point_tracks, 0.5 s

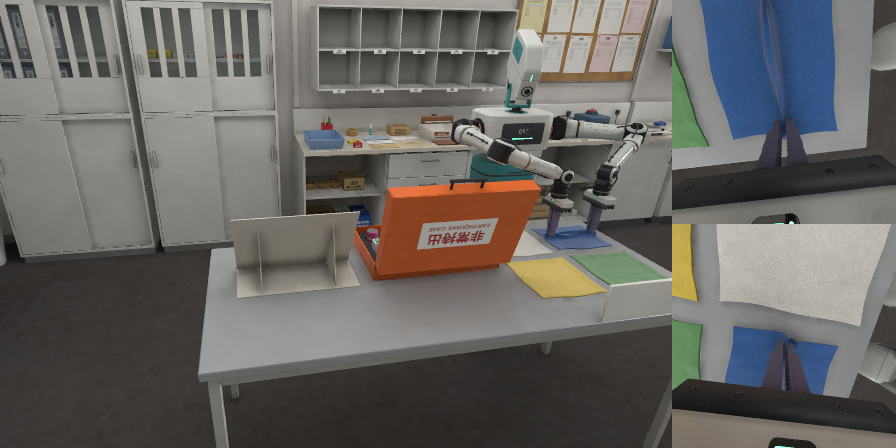R 919 38 1889, -1 91 40, -21 -40 89, 6. L 1114 24 1927, -1 92 40, -21 -39 89, 9. Base. Camera 823, 1 -91 -41
0: (555.4, 205.9, 1.840)
1: (551.4, 233.2, 1.877)
2: (547.6, 230.7, 1.900)
10: (596.8, 202.8, 1.879)
11: (587.5, 227.1, 1.940)
12: (592.3, 229.8, 1.915)
base: (0.000, 0.000, 0.000)

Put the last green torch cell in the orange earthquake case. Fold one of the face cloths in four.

0: (562.1, 196.0, 1.798)
1: (557.8, 224.1, 1.835)
2: (553.9, 221.7, 1.857)
10: (604.2, 193.1, 1.837)
11: (594.7, 218.4, 1.897)
12: (599.2, 220.8, 1.873)
